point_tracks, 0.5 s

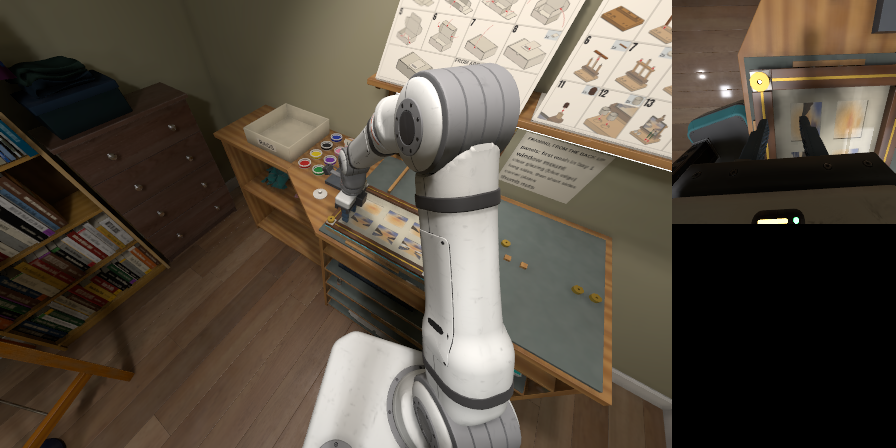R 44 -35 805, -2 57 82, 53 -70 49, 39. Base. Camera 1526, 0 -62 -78
0: (350.8, 187.4, 0.706)
1: (343.7, 218.6, 0.790)
2: (352.7, 206.5, 0.819)
base: (0.000, 0.000, 0.000)

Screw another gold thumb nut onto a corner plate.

0: (401.7, 192.0, 0.701)
1: (393.9, 225.0, 0.781)
2: (391.1, 210.6, 0.815)
